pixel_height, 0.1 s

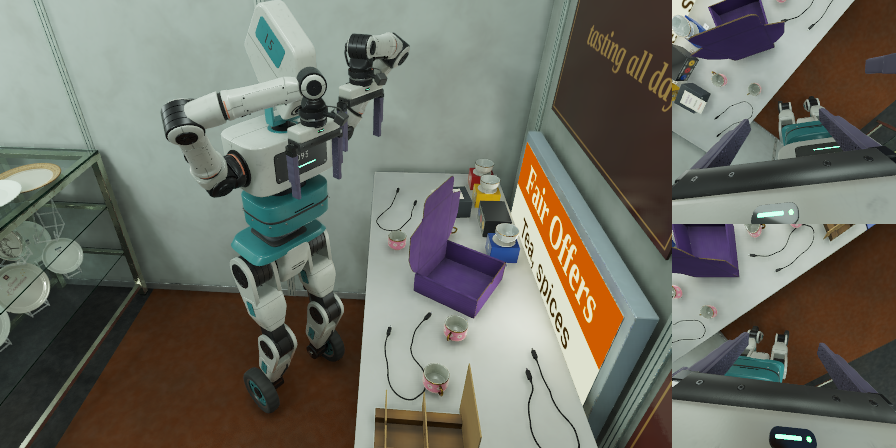R -65 590 1034, 0 100 0, -73 0 -69, 128. L 56 567 1246, 0 100 0, -73 0 -69, 128. Base. Camera 1030, -2 57 82, 100 3 0

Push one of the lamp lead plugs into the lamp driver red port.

R317183439500500500500 L360138463500500500500 B554500500
